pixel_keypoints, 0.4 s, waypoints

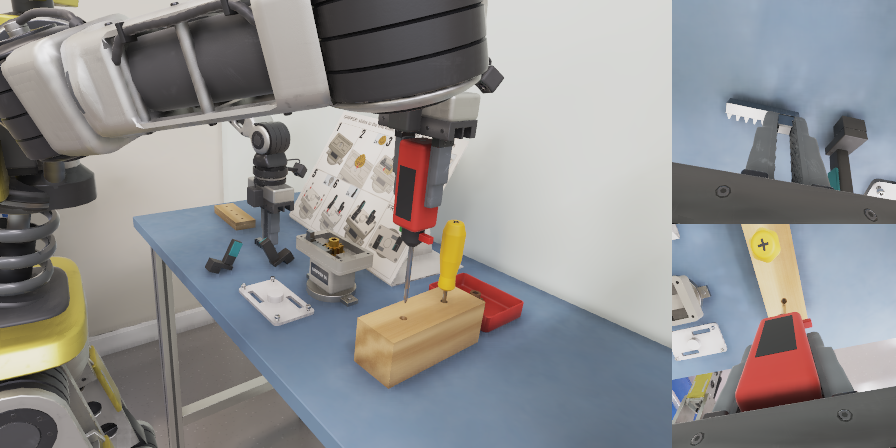R 99 -40 569, -4 93 36, 60 31 -73, 42. L -138 28 978, -5 93 35, 59 31 -74, 13. Base. Camera 1256, 6 -94 -35

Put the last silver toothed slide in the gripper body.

R591296499565440493596457506 L434427494437512499432508489
